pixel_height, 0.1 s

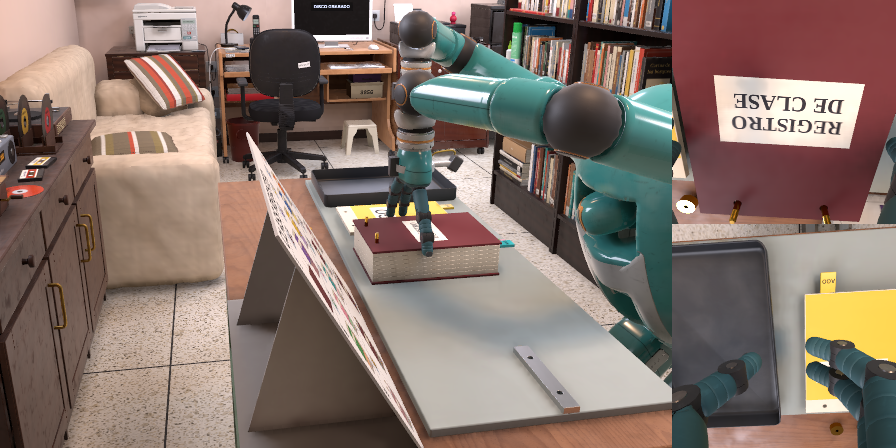R 157 349 1419, 0 100 0, 17 0 -98, 36, tips 0 -27 145, 12 26 147, -12 26 147. L 126 420 1118, -1 100 1, 19 2 -98, 126, tips 0 90 136, 12 -90 136, -12 -89 137. Base. Camera 488, 0 34 94, 100 0 0

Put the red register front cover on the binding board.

R412146139500500500499t500500500i500500500m500501500 L410231068t500488508i500513508m500512508
